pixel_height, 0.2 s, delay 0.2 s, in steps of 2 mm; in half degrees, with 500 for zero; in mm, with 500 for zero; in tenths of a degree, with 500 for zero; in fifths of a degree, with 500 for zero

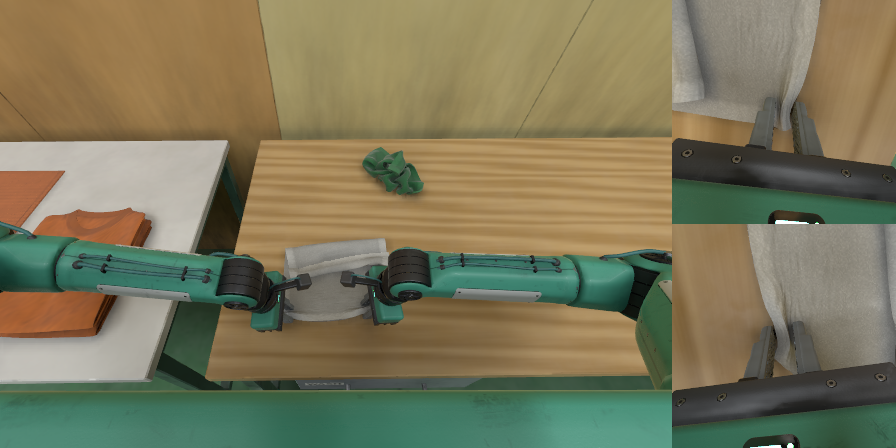R 72 659 264, -26 96 8, -11 -11 99, 20. L -110 659 254, 25 96 11, 0 11 -99, 18. Base. Head 0 52. Camera 1475, 0 79 61, 100 0 0

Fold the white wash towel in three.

R365304408511500502486 L287310407510500500486 B500500500 E500500
